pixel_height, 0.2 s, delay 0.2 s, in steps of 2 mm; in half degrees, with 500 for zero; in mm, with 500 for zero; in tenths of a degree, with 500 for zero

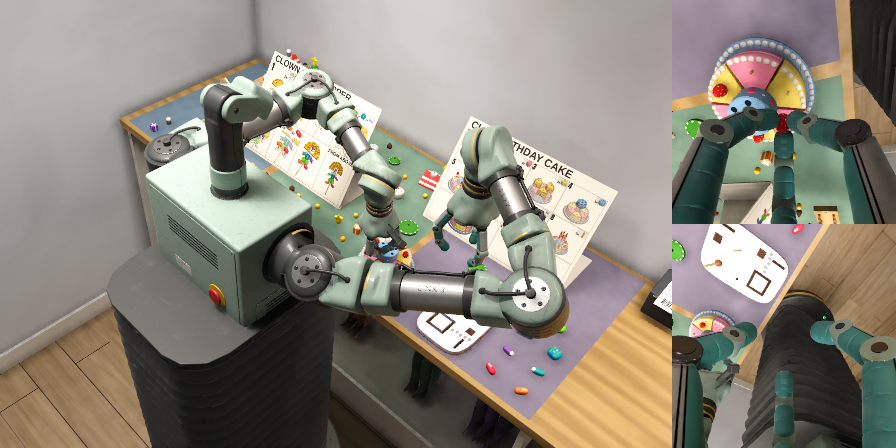R 289 907 912, 0 100 0, -66 0 -75, 53, tips 0 -35 147, 30 17 147, -30 18 146. L 151 1133 1126, 7 99 13, -50 15 -86, 9, tips 0 12 146, 12 -7 146, -11 -6 146. Base. Camera 2018, 3 68 73, 100 -4 0

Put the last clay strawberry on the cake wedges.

R463246555500500500499t500500500i500500500m500500500 L378258427500500500491t500496498i492503496m509503495 B500500500
